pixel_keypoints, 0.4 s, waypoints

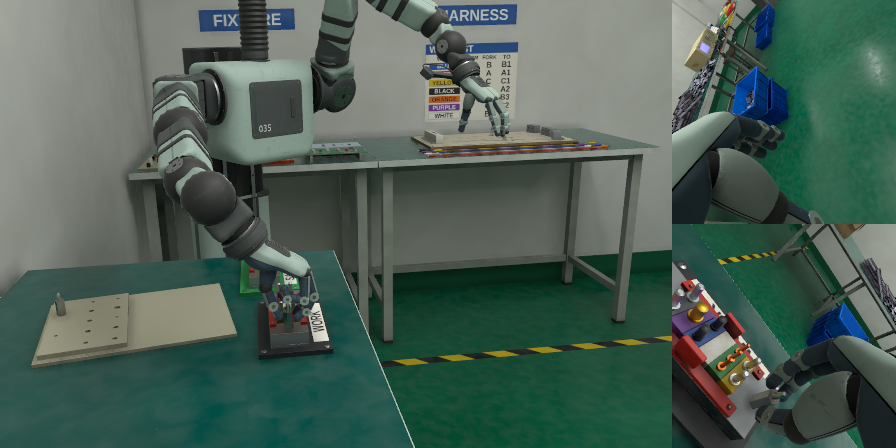R -68 125 873, 2 96 27, 98 -8 19, 14, tips 12 26 104, 20 53 105, 5 52 105, -8 34 56. L 315 -206 1351, 2 96 28, -66 -19 73, 81, tips 13 10 103, 18 -89 104, 3 -89 105, -11 -90 102. Base. Camera 416, -3 -96 -27

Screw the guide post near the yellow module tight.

R447509500445630502458629498t500501500i500492500m500496500r500500500 L644274500624356500661361500 B500500500
